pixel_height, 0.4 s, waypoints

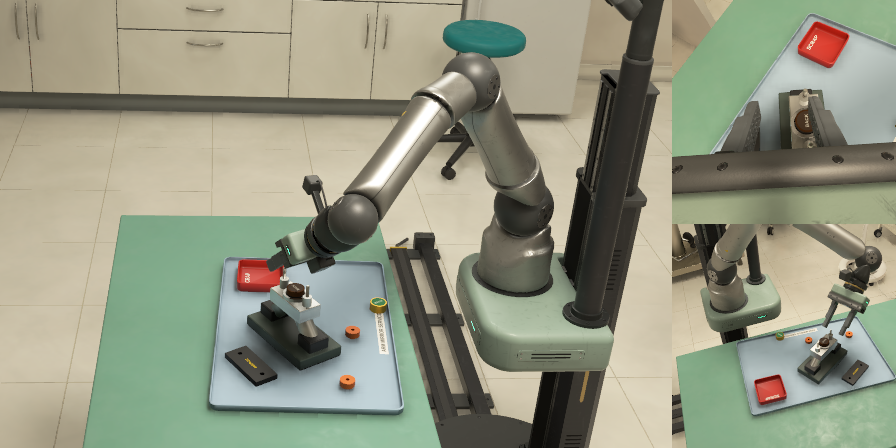R -26 922 1584, -45 68 58, 80 1 60, 48. Camera 1106, 3 47 88, 100 -6 0

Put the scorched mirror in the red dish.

R296261168500501499500
